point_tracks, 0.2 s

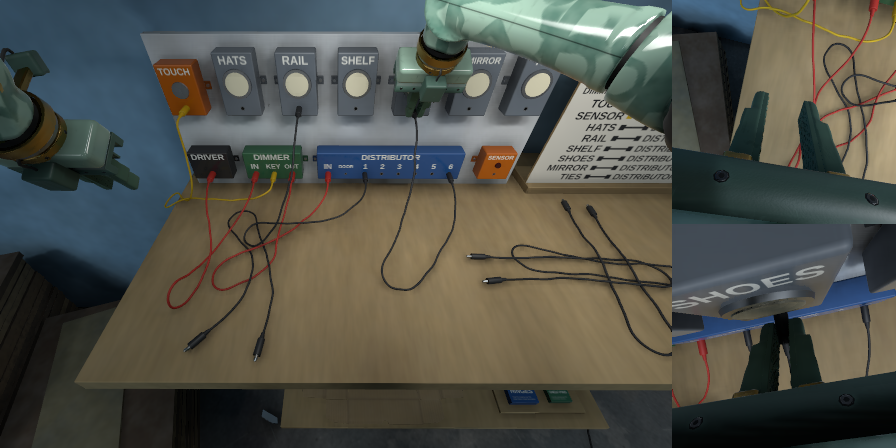R 150 -217 572, -1 27 96, 100 1 1, 10. L -316 -63 436, 0 24 97, 100 0 0, 27. Base. Head 0 45. Camera 470, 0 -71 -71
0: (435.2, 57.9, 0.457)
1: (406.2, 108.2, 0.572)
2: (422.1, 108.5, 0.572)
10: (37.1, 136.5, 0.320)
11: (132.7, 179.5, 0.436)
12: (99.9, 179.4, 0.436)
base: (0.000, 0.000, 0.000)
head: (0.002, 0.786)

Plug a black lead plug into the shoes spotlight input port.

0: (435.1, 58.5, 0.462)
1: (409.1, 107.5, 0.578)
2: (419.6, 107.7, 0.578)
10: (39.1, 136.2, 0.322)
11: (133.7, 179.3, 0.438)
12: (101.1, 179.1, 0.438)
